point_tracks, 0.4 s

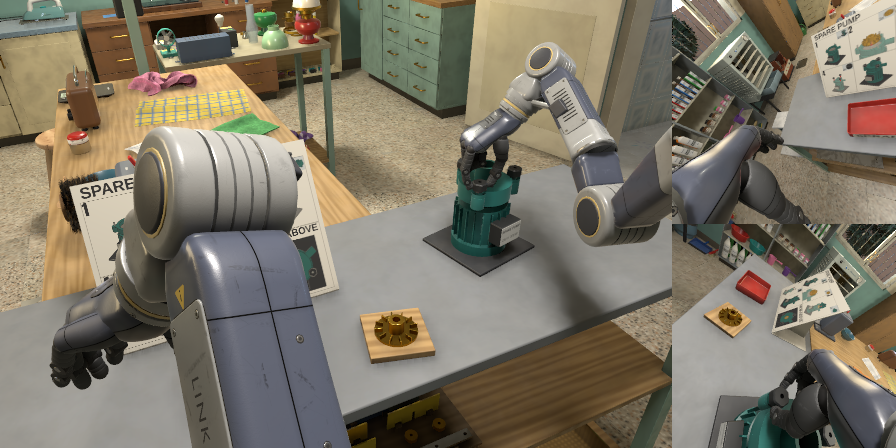R 277 -81 1019, 4 84 54, -99 12 -10, 14, tips 15 27 124, 15 67 126, 7 44 64, -10 42 57, -22 41 51. L -149 129 443, 5 85 53, 89 20 -40, 96, tips 15 12 123, 21 -106 124, 4 -106 125, -13 -107 122, -28 -104 102. Base. Camera 667, -4 -85 -53
0: (485.7, 122.1, 0.955)
1: (487.4, 180.1, 1.021)
2: (470.4, 182.0, 1.017)
3: (0.015, 0.027, 0.124)
4: (0.015, 0.067, 0.126)
5: (0.007, 0.044, 0.064)
6: (-0.010, 0.042, 0.057)
7: (-0.022, 0.041, 0.051)
10: (120.0, 261.5, 0.380)
11: (213.0, 400.7, 0.420)
12: (107.5, 356.5, 0.466)
13: (0.015, 0.012, 0.123)
14: (0.021, -0.106, 0.124)
15: (0.004, -0.106, 0.125)
16: (-0.013, -0.107, 0.122)
17: (-0.028, -0.104, 0.102)
base: (0.000, 0.000, 0.000)

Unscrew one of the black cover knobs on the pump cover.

0: (486.1, 120.2, 0.952)
1: (488.2, 182.3, 1.006)
2: (470.2, 176.6, 1.028)
3: (0.015, 0.024, 0.124)
4: (0.015, 0.069, 0.126)
5: (0.007, 0.044, 0.068)
6: (-0.010, 0.040, 0.060)
7: (-0.021, 0.040, 0.055)
10: (120.1, 261.2, 0.379)
11: (213.2, 400.9, 0.419)
12: (107.7, 356.3, 0.466)
